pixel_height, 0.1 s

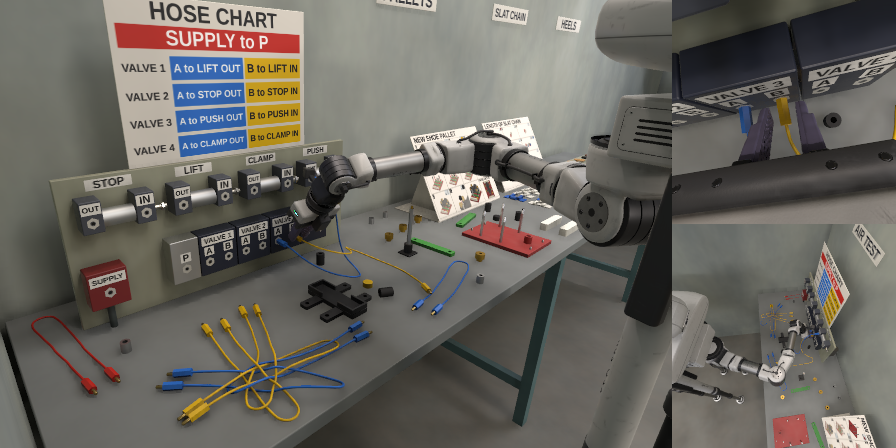R -82 405 969, -41 80 45, 74 0 67, 27. Base. Camera 504, 1 36 93, 100 -2 0

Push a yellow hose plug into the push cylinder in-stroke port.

R299231105 B500500500
